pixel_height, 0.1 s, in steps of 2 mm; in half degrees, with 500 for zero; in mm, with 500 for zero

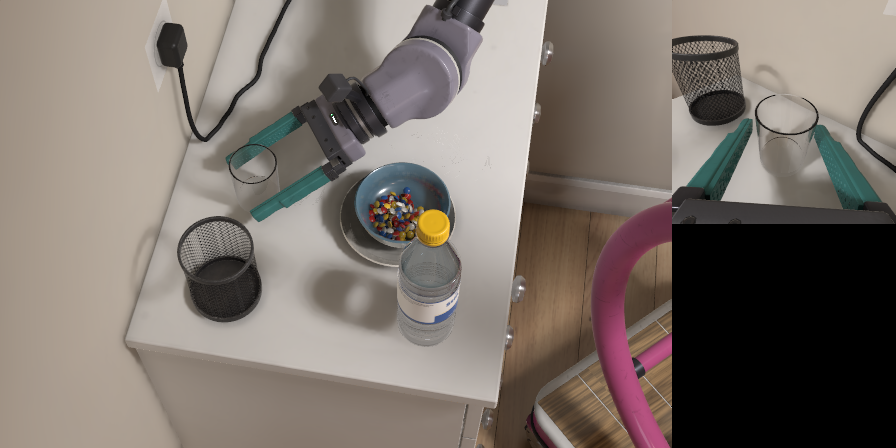R -142 1041 686, -86 35 -38, -40 2 92, 72. Camera 1933, -3 86 52, 100 4 0

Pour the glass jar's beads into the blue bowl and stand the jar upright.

R254179448
